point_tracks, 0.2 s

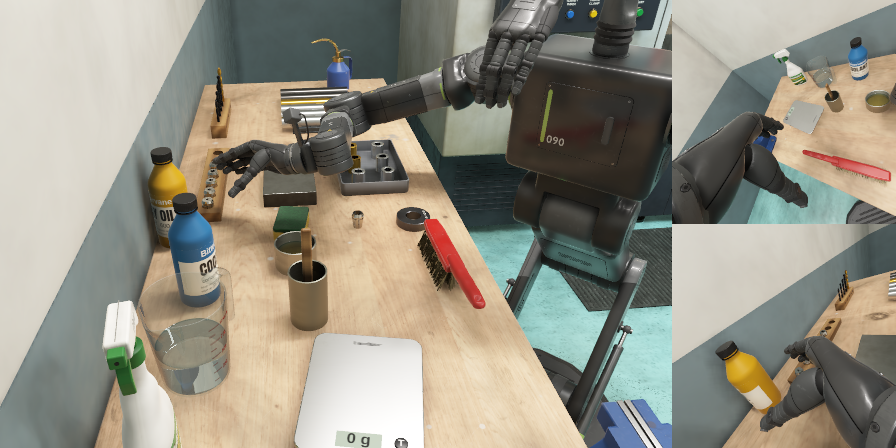R -216 -94 1105, -83 55 0, -38 -57 73, 96, tips 15 -12 123, 21 106 124, 4 106 125, -13 107 122, -28 104 102. L 246 -204 826, 1 85 53, 63 -41 65, 96, tips 15 12 123, 21 -106 124, 4 -106 125, -13 -107 122, -28 -104 102. Camera 642, -1 -85 -53
0: (276.5, 141.7, 1.105)
1: (232.8, 190.7, 1.063)
2: (219.1, 160.8, 1.148)
3: (0.015, -0.012, 0.123)
4: (0.021, 0.106, 0.124)
5: (0.004, 0.106, 0.125)
6: (-0.013, 0.107, 0.122)
7: (-0.028, 0.104, 0.102)
10: (514.9, -1.3, 0.763)
11: (518.1, 75.3, 0.864)
12: (483.6, 95.3, 0.788)
13: (0.015, 0.012, 0.123)
14: (0.021, -0.106, 0.124)
15: (0.004, -0.106, 0.125)
16: (-0.013, -0.107, 0.122)
17: (-0.028, -0.104, 0.102)

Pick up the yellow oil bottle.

0: (267.3, 149.7, 1.099)
1: (217.2, 194.0, 1.057)
2: (211.8, 166.1, 1.150)
10: (515.0, -1.3, 0.763)
11: (518.1, 75.4, 0.864)
12: (483.6, 95.3, 0.789)
